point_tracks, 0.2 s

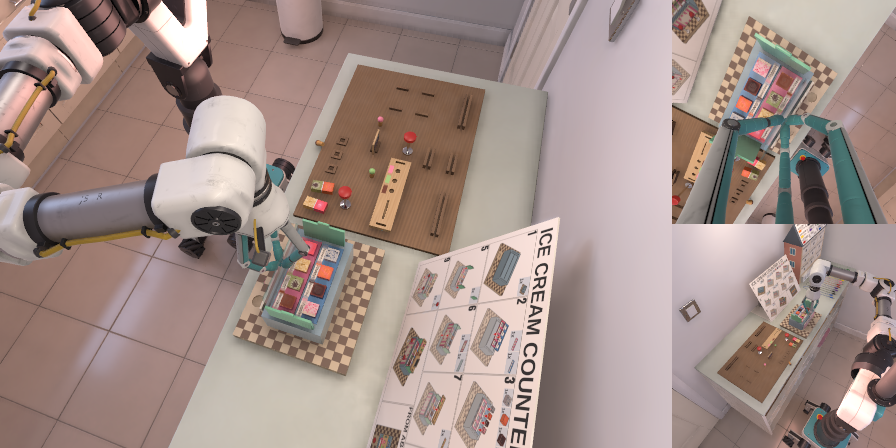R -92 62 700, 8 52 85, -94 -24 24, 1, tips 0 -7 200, 5 5 199, -5 5 199. Base. Camera 1615, -4 -48 -88
0: (263.3, 223.3, 0.598)
1: (285.5, 262.2, 0.698)
2: (274.1, 259.0, 0.703)
3: (0.000, -0.007, 0.200)
4: (0.005, 0.005, 0.199)
5: (-0.005, 0.005, 0.199)
base: (0.000, 0.000, 0.000)

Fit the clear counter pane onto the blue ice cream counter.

0: (263.6, 226.4, 0.601)
1: (285.5, 264.0, 0.702)
2: (274.6, 260.9, 0.706)
3: (0.000, 0.003, 0.197)
4: (-0.002, -0.002, 0.196)
5: (0.002, -0.002, 0.196)
